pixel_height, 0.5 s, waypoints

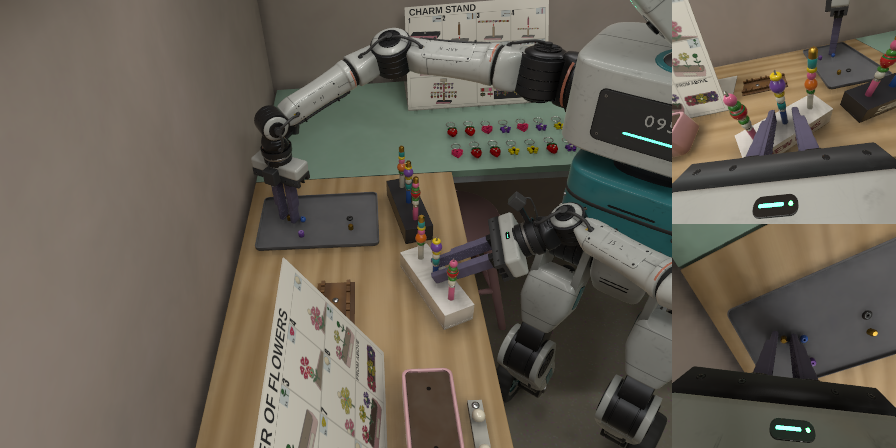R -190 846 1014, 0 100 0, 85 0 -53, 23. L 135 796 755, -87 48 10, 12 0 99, 30. Base. Camera 864, -6 66 75, 100 9 0

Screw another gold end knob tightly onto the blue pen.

R288214018500500500497 L436269065500500500497 B500500500
